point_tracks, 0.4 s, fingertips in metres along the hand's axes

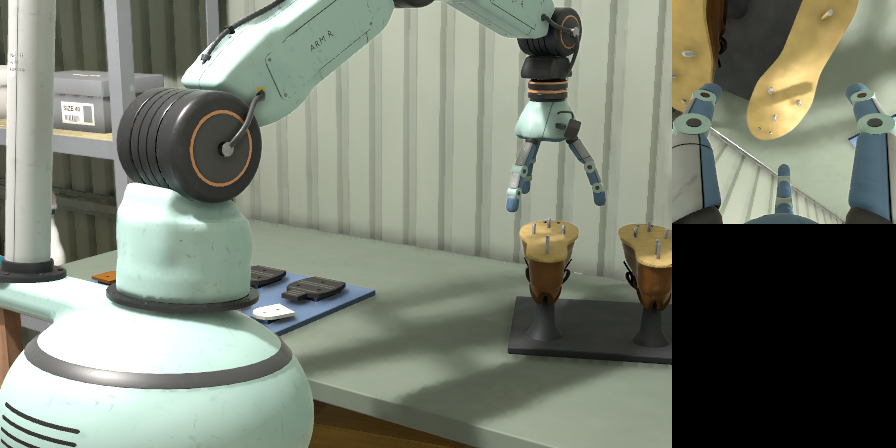R 327 -45 1545, 2 97 23, -95 -5 30, 142, tips 0 -82 147, 71 41 147, -71 41 147. Base. Camera 1295, -1 -97 -23
0: (546.1, 117.7, 1.518)
1: (597.9, 196.2, 1.521)
2: (492.5, 192.4, 1.570)
3 thumb: (0.000, -0.082, 0.147)
4 index: (0.071, 0.041, 0.147)
5 middle: (-0.071, 0.041, 0.147)
base: (0.000, 0.000, 0.000)

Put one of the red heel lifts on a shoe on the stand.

0: (545.9, 126.9, 1.524)
1: (597.3, 205.3, 1.527)
2: (492.3, 201.1, 1.575)
